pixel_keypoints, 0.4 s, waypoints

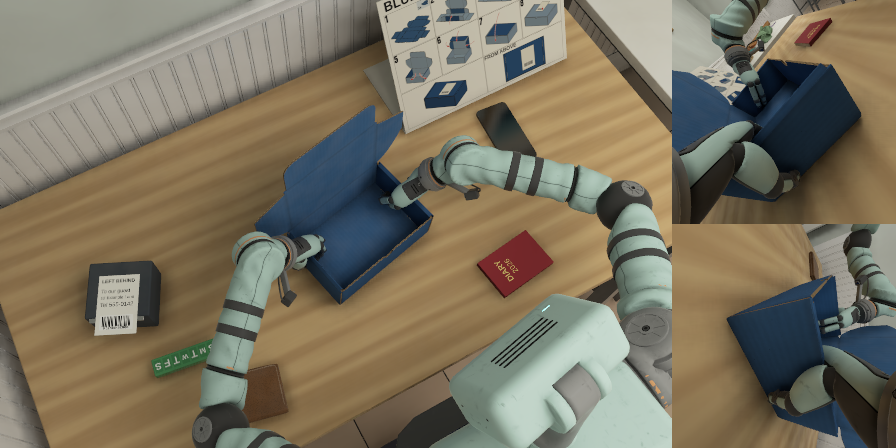R 118 -59 1446, -26 -5 96, -79 58 -19, 3, tips 13 31 104, 18 46 105, 3 47 104. L -54 73 1385, -2 37 93, -75 61 -26, 18, tips 13 -27 102, 18 -58 106, 3 -59 104. Base. Camera 1323, -2 -41 -91

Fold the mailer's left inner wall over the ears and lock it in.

R578458502560453501553460502t504533481i497480489m501491495 L469525503466562505474552501t502484495i500521494m500508498 B500500500
